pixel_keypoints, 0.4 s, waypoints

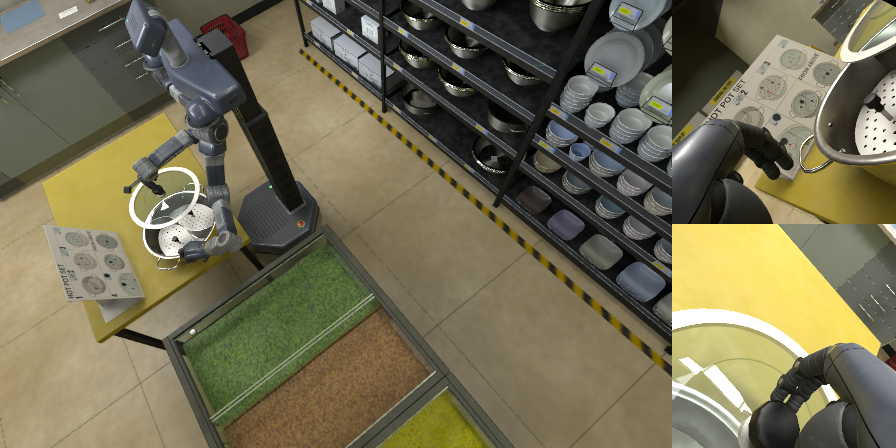R -786 -155 1574, 14 46 88, -79 -48 38, 36, tips 15 19 125, 24 70 125, 6 71 126, -10 43 56, -22 41 51. L -560 133 1436, -36 54 76, 93 28 24, 56, tips 14 -12 124, 24 -82 125, 6 -82 125, -10 -40 66, -21 -39 59. Base. Camera 2163, -13 -46 -88

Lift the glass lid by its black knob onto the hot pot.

R310439476330464481323461475t505546481i497477492m500478490r500500500l500500500 L361526500t500499500i499500500m500500500r500500500l500500500 B500500500
